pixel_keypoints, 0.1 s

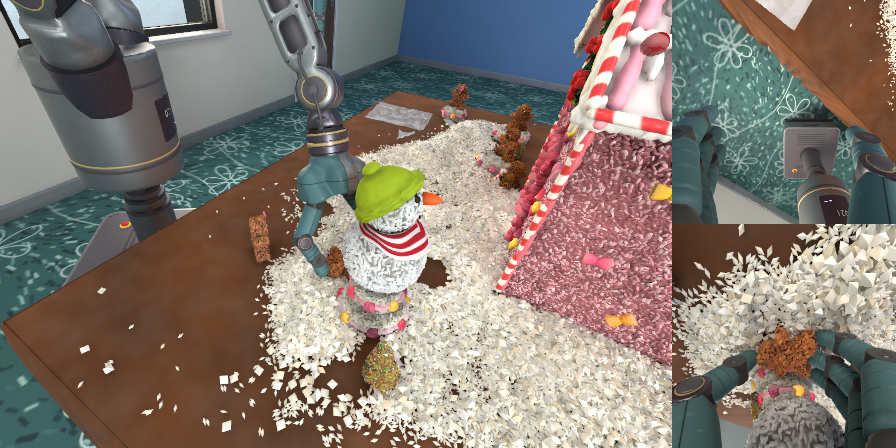R 18 73 719, 13 93 35, 86 -29 43, 80, tips 0 -58 231, 37 60 234, 0 50 234, -37 57 235. L -82 -751 1286, -6 78 63, 17 63 -76, 202, tips 0 120 232, 37 -117 234, 0 -117 234, -37 -117 234. Camera 1307, 6 -78 -62

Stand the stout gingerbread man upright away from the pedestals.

R499473503490557506521540498t500504500i500496500m500499501r500497500 L479165500482227500475212500
